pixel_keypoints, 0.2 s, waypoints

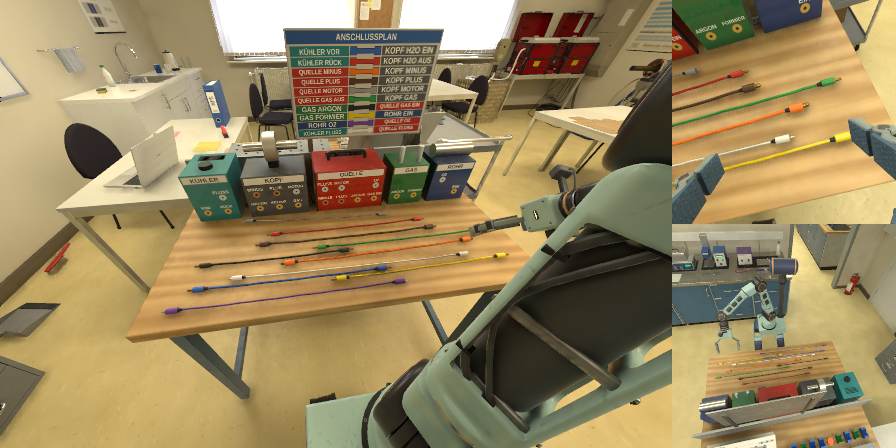R 423 14 587, -8 24 97, 99 -10 11, 138. Base. Head -8 41. Camera 546, 0 -75 -66

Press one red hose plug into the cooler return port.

R703488501632511499685502502 B500500500
